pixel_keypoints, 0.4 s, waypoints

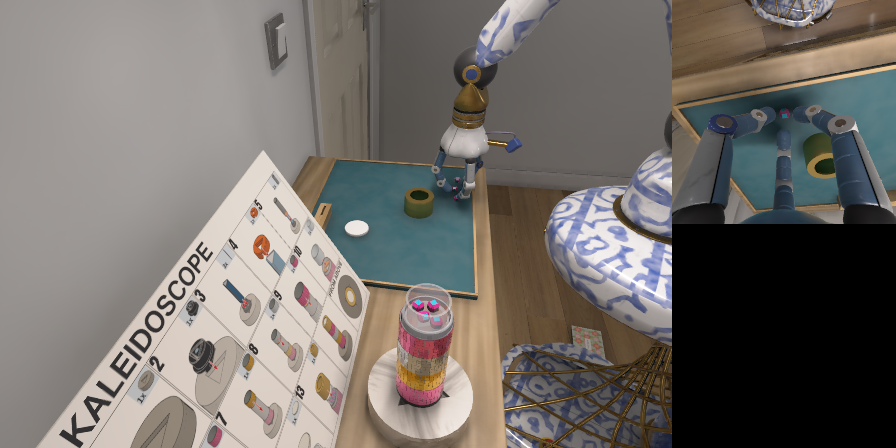R 258 -75 907, 5 79 61, -81 39 -44, 24, tips 0 -20 146, 18 10 147, -18 10 146. Base. Camera 1364, -5 -79 -61

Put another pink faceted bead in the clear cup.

R627381513627451513611463510t500501500i500500500m500500500 B500500500
